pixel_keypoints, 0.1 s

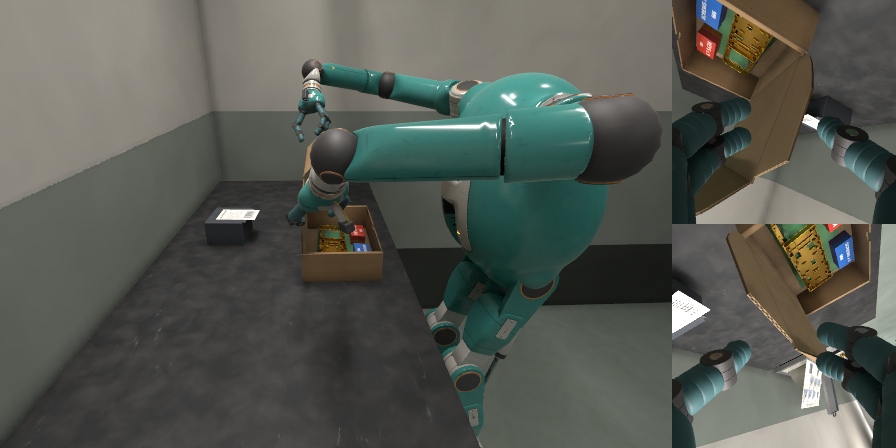R -79 -273 1071, -1 96 -29, 89 -12 -43, 45, tips 0 -32 146, 12 30 146, -12 30 146. L -40 -20 690, -17 30 94, -86 42 -29, 46, tips 0 32 146, 12 -31 147, -12 -31 147. Base. Camera 495, 1 -91 -42

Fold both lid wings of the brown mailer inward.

R475316501464370503484362499t500501499i500500500m500500500 L468439506456493506482473499t500500500i500500500m500501499 B500500500
